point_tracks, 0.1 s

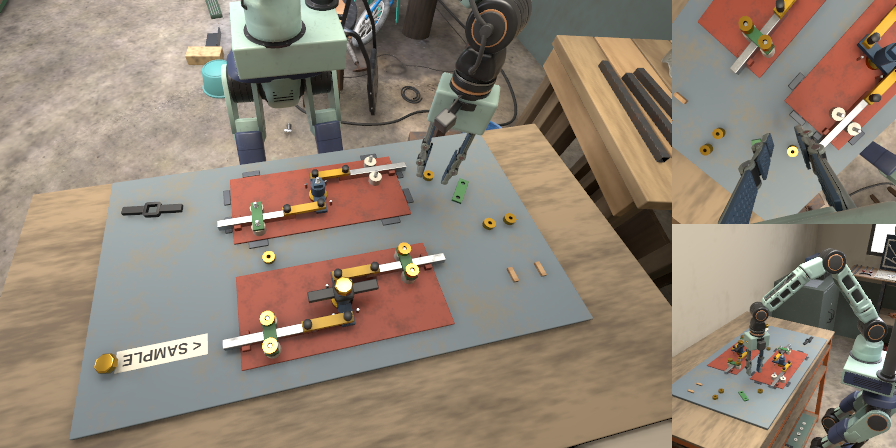R 200 -110 670, -6 58 82, -94 -32 16, 39. Base. Camera 615, 2 -52 -85
0: (455.0, 119.2, 0.572)
1: (448.6, 172.8, 0.665)
2: (419.9, 164.3, 0.675)
base: (0.000, 0.000, 0.000)

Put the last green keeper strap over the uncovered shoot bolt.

0: (483.5, 123.3, 0.587)
1: (473.8, 174.0, 0.682)
2: (445.9, 164.1, 0.694)
